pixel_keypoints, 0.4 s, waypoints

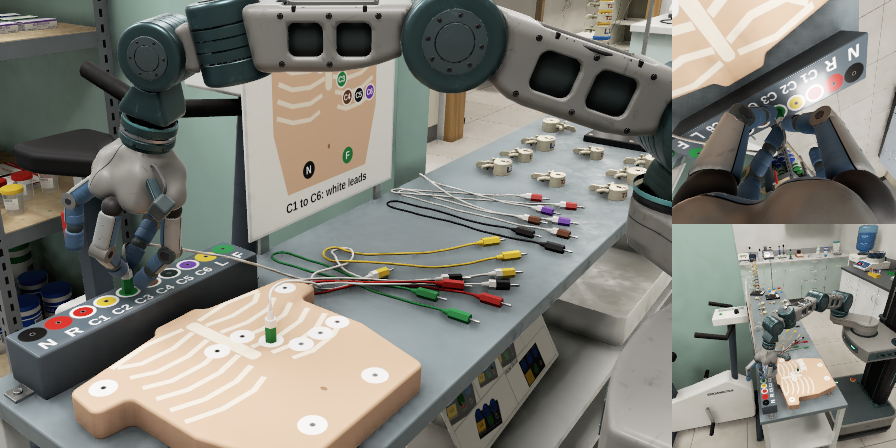R -250 46 839, -28 84 45, -90 -40 18, 75, tips 0 -26 162, 10 0 153, 0 68 157, -10 0 153. Base. Camera 459, 0 -92 -39

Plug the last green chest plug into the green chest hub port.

R306425501336591497245525505t500484496i509500500m500521496r491500500 B500500500
